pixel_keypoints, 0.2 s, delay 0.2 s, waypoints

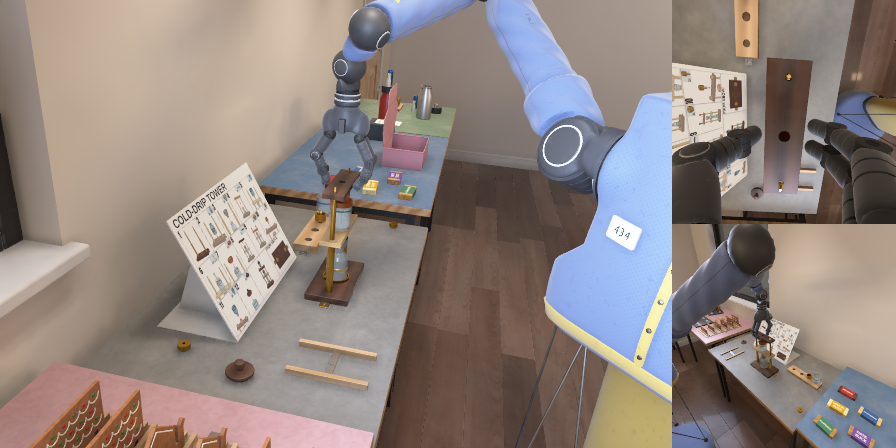R 16 -111 1371, -5 91 40, 97 14 -19, 58, tips 0 -41 177, 15 40 178, -15 39 178. Base. Camera 744, 6 -91 -40

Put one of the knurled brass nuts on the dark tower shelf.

R508349495489418496523425495t500499500i500500500m500501500 B500500500
